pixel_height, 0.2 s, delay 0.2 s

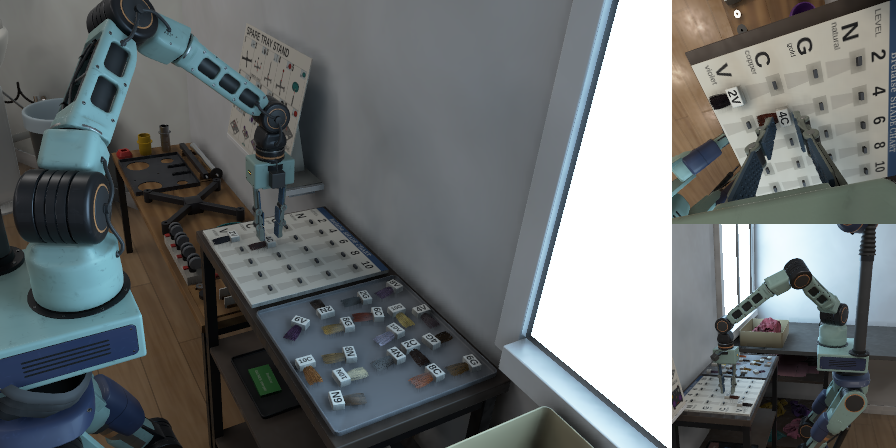R -119 705 1240, -1 100 0, 89 1 46, 31. Base. Camera 760, 3 48 88, 100 -5 0

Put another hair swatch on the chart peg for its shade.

R279238061500500500511 B500500500
